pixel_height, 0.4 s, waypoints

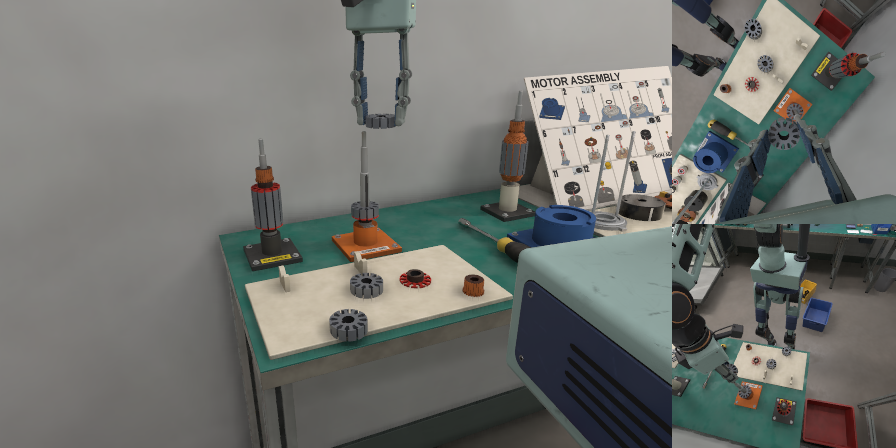R 68 121 762, 0 100 0, -94 0 34, 49. Base. Camera 362, -1 38 92, 100 4 0

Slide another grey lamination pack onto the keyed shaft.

R363110240501530500490 B500500500
